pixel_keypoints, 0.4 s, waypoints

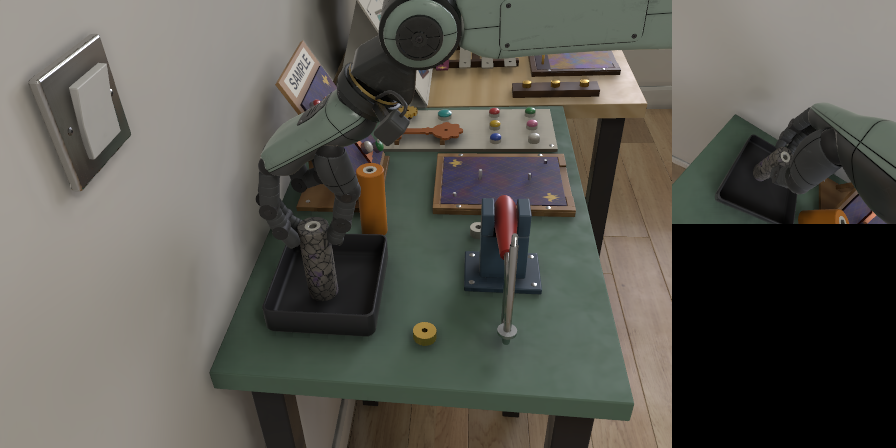R -24 6 717, 10 80 58, -96 -7 26, 27, tips 20 33 148, 31 80 150, 8 80 150, -14 52 67. Base. Camera 530, -10 -81 -58

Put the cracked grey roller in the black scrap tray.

R465378508501519507457514508t500499500i500501500m500501500r500500500 B500500500
